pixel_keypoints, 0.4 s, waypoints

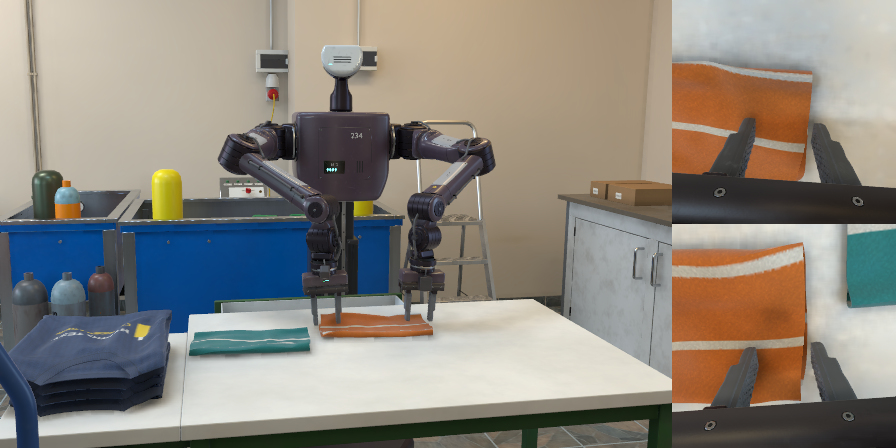R -23 242 1807, 5 98 17, -99 7 -12, 46. L 214 238 1840, -6 99 15, 99 3 14, 49. Base. Camera 1349, 0 -99 -16

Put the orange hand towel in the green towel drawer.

R488579501502645501479649501 L585575501592643501569642501 B500500500
